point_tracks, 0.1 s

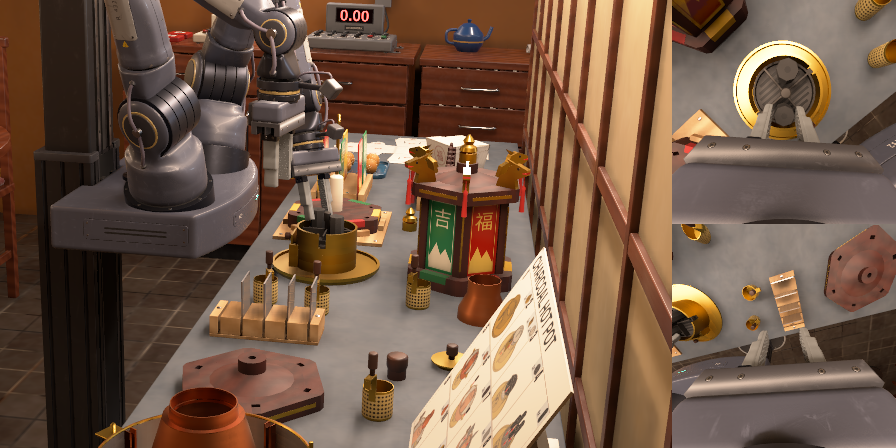R -91 -76 1624, -4 96 28, -31 26 -91, 44. L -34 -22 1999, 16 99 0, -80 13 -58, 32. Base. Camera 651, 4 -96 -28
0: (278.3, 98.1, 1.590)
1: (284.0, 169.9, 1.654)
2: (269.1, 178.8, 1.595)
10: (307.4, 150.1, 1.999)
11: (306.3, 213.4, 1.984)
12: (328.2, 210.0, 2.014)
base: (0.000, 0.000, 0.000)

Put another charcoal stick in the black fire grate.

0: (278.2, 98.1, 1.590)
1: (284.1, 169.9, 1.654)
2: (269.2, 178.8, 1.595)
10: (307.5, 150.4, 1.999)
11: (304.0, 214.0, 1.981)
12: (330.5, 209.9, 2.017)
